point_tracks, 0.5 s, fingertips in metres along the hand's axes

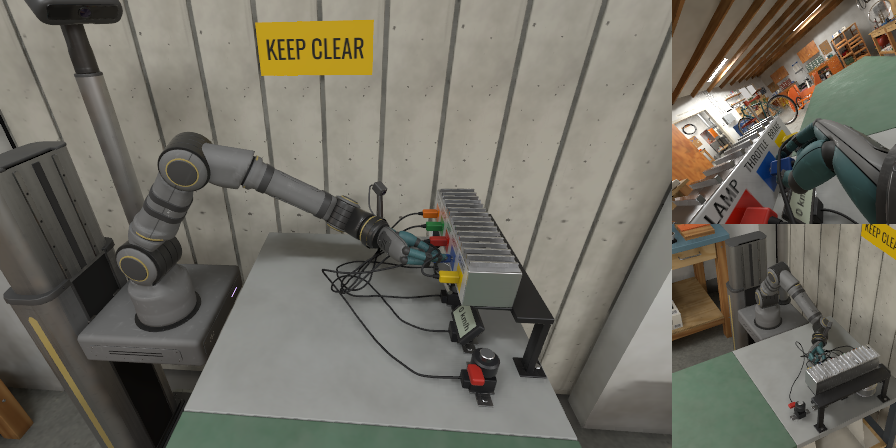R 187 53 638, 98 17 -4, -12 50 -86, 1, tips 1 30 102, 14 50 104, 5 38 52. Base. Camera 536, -2 -87 -50
0: (373.2, 241.1, 0.643)
1: (438.5, 249.1, 0.647)
2: (440.1, 255.9, 0.628)
3 thumb: (0.001, 0.030, 0.102)
4 index: (0.014, 0.050, 0.104)
5 middle: (0.005, 0.038, 0.052)
base: (0.000, 0.000, 0.000)

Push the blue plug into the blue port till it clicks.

0: (377.6, 241.7, 0.644)
1: (442.7, 249.5, 0.648)
2: (444.4, 255.9, 0.631)
3 thumb: (0.017, 0.062, 0.086)
4 index: (0.019, 0.021, 0.087)
5 middle: (0.005, 0.038, 0.053)
